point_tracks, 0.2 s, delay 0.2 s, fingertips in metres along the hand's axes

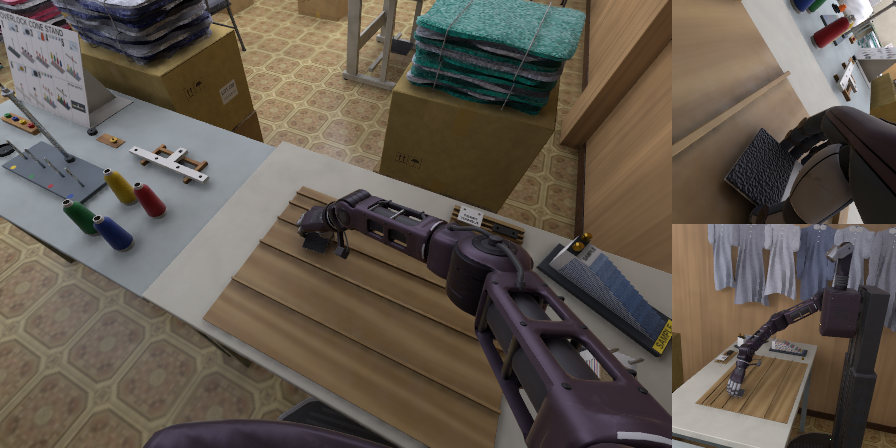R -44 32 754, 8 41 91, -95 -24 19, 54, tips 13 8 105, 18 74 105, 3 75 105, -11 74 102, -23 71 91. Base. Head 15 54. Camera 1435, 0 -58 -81
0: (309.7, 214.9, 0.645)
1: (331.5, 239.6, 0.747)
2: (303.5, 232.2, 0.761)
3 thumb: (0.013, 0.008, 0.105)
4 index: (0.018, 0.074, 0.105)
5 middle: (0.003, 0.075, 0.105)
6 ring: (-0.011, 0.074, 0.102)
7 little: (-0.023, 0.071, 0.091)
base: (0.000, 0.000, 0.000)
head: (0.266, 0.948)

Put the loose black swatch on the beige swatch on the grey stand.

0: (309.0, 210.9, 0.634)
1: (328.3, 235.8, 0.737)
2: (305.6, 229.8, 0.748)
3 thumb: (0.013, 0.020, 0.104)
4 index: (0.018, 0.067, 0.105)
5 middle: (0.003, 0.072, 0.105)
6 ring: (-0.011, 0.072, 0.102)
